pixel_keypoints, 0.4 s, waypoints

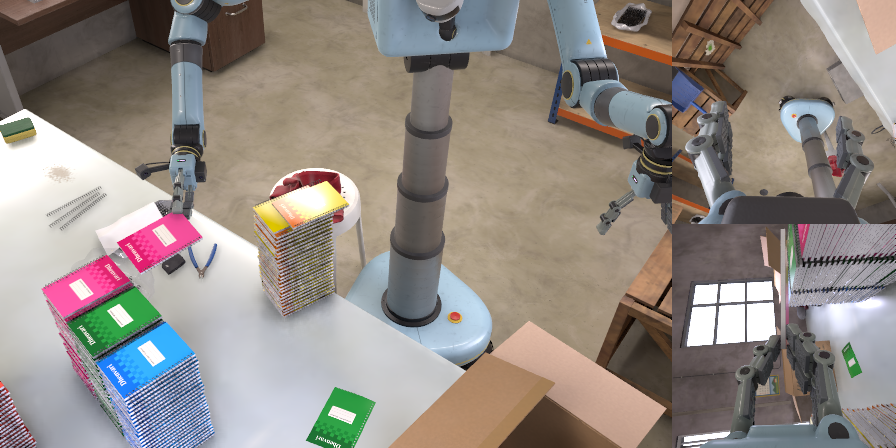R -324 -23 1457, 5 74 -67, 0 67 74, 6. L 546 9 1298, 1 73 68, -99 8 -7, 104. Camera 2036, -1 -73 -68

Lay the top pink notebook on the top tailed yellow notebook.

R408385528405435529406444526 L814430500763510500827502500
